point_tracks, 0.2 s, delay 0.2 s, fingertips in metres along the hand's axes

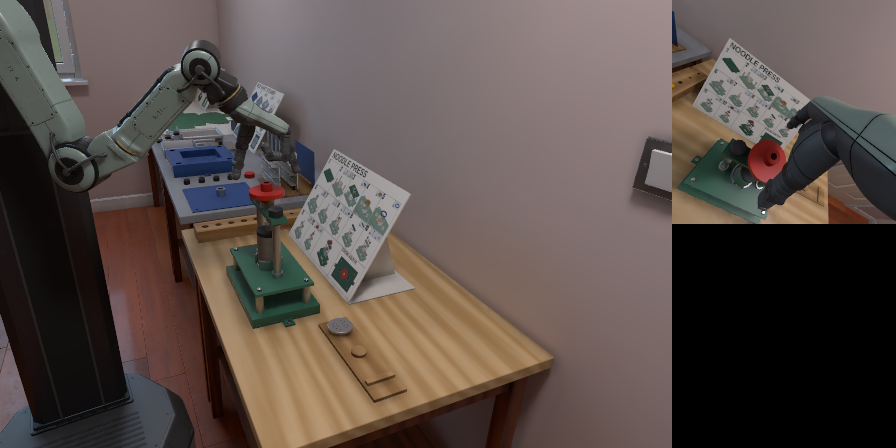R -153 -120 1050, -2 91 41, 92 -14 36, 82, tips 19 -13 147, 20 125 148, 8 52 89, -13 49 79. Base. Camera 1397, 3 -91 -40
0: (264.0, 114.4, 1.000)
1: (243.1, 171.2, 1.031)
2: (288.1, 166.6, 1.068)
3 thumb: (0.019, -0.013, 0.147)
4 index: (0.020, 0.125, 0.148)
5 middle: (0.008, 0.052, 0.089)
6 ring: (-0.013, 0.049, 0.079)
base: (0.000, 0.000, 0.000)

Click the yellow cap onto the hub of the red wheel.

0: (266.9, 120.4, 1.074)
1: (252.3, 172.8, 1.109)
2: (284.9, 169.3, 1.138)
3 thumb: (0.020, 0.002, 0.149)
4 index: (0.020, 0.105, 0.150)
5 middle: (0.008, 0.053, 0.089)
